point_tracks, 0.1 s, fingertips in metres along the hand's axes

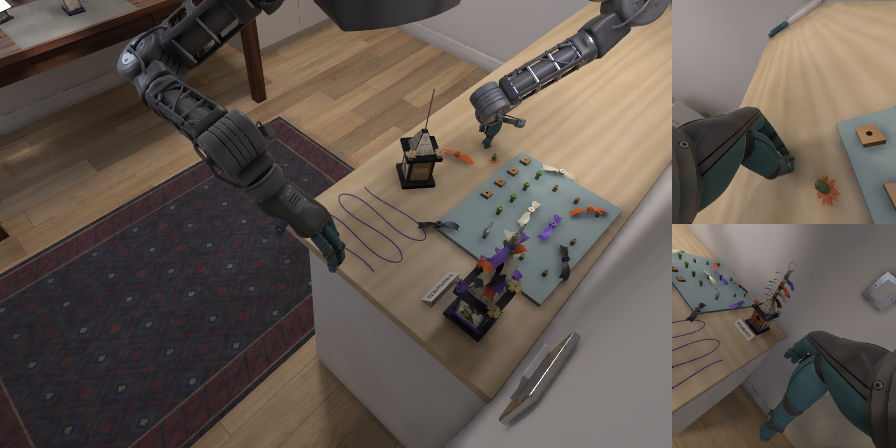R -48 33 733, -1 62 78, 90 34 -26, 96, tips 15 -12 123, 21 106 124, 4 106 125, -13 107 122. L 433 -233 1204, 4 63 78, -46 70 -54, 0, tips 15 -37 125, 15 -60 126, 6 -44 71, -10 -40 63. Base. Camera 1612, 1 -62 -79
0: (304.1, 195.0, 0.639)
1: (278.2, 230.3, 0.748)
2: (337.6, 254.0, 0.718)
3 thumb: (0.015, -0.012, 0.123)
4 index: (0.021, 0.106, 0.124)
5 middle: (0.004, 0.106, 0.125)
6 ring: (-0.013, 0.107, 0.122)
10: (498.2, 105.4, 1.110)
11: (486.2, 143.1, 1.198)
12: (488.2, 138.9, 1.209)
13 thumb: (0.015, -0.037, 0.125)
14 index: (0.015, -0.060, 0.126)
15 middle: (0.006, -0.044, 0.071)
16 ring: (-0.010, -0.040, 0.063)
base: (0.000, 0.000, 0.000)

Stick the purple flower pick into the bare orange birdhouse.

0: (304.1, 195.0, 0.639)
1: (278.2, 230.3, 0.748)
2: (337.6, 253.9, 0.718)
10: (498.4, 102.9, 1.105)
11: (486.6, 141.1, 1.192)
12: (488.5, 136.9, 1.203)
13 thumb: (0.015, -0.040, 0.124)
14 index: (0.015, -0.057, 0.125)
15 middle: (0.006, -0.044, 0.072)
16 ring: (-0.010, -0.040, 0.064)
